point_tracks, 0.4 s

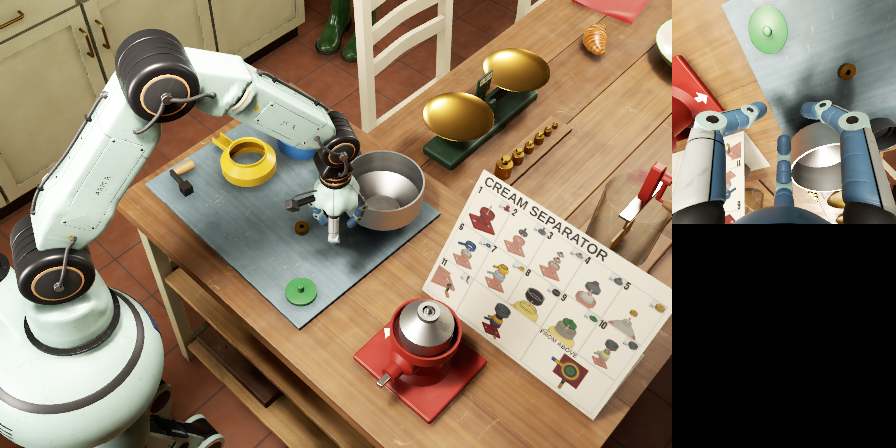R 2 7 1454, 2 61 79, 10 -79 61, 46, tips 0 -31 147, 26 16 146, -27 15 146. Base. Camera 1303, 0 -62 -78
0: (334.8, 187.5, 1.360)
1: (334.2, 239.4, 1.434)
2: (337.4, 213.6, 1.474)
3: (0.000, -0.031, 0.147)
4: (0.026, 0.016, 0.146)
5: (-0.027, 0.015, 0.146)
base: (0.000, 0.000, 0.000)

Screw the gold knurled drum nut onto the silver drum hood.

0: (312.8, 174.1, 1.417)
1: (321.1, 223.6, 1.494)
2: (308.5, 201.2, 1.531)
3: (0.000, -0.031, 0.146)
5: (-0.027, 0.016, 0.146)
